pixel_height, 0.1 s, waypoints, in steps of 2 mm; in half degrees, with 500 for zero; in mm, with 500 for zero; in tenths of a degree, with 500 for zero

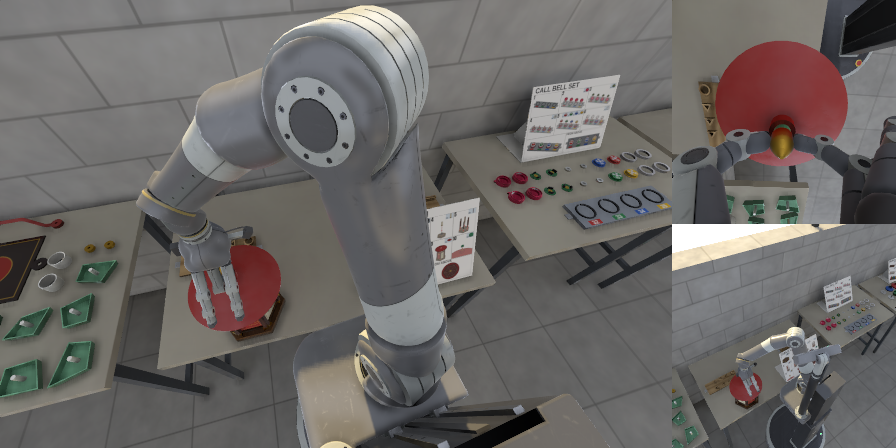R -279 635 305, 1 100 -1, 26 -2 -97, 25, tips 0 -28 158, 30 125 157, 0 20 159, -30 124 157. Base. Camera 1681, 0 81 58, 100 0 0

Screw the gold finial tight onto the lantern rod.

R225271523500521500481t500515493i500488510m500479487r500491507 B500500501
